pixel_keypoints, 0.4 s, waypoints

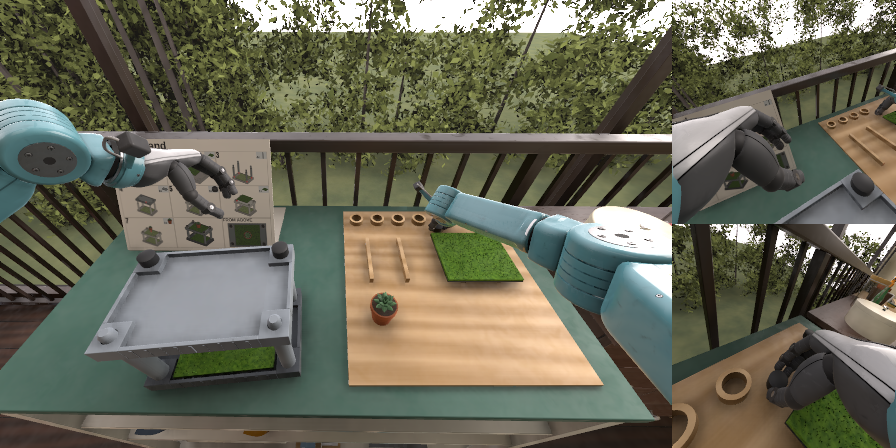R 307 5 763, -13 43 89, 94 -23 25, 26, tips 15 26 125, 24 67 125, 7 67 126. L -204 -42 457, 50 62 60, 1 69 -72, 44, tips 15 -17 124, 24 -76 125, 6 -76 125. Base. Head 0 44. Camera 557, 0 -72 -69

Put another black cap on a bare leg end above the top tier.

R623472500596503503605499497t501515496i499493498m499493497 L326383500380483496392447504t500500500i500500500m500500500 B500500500
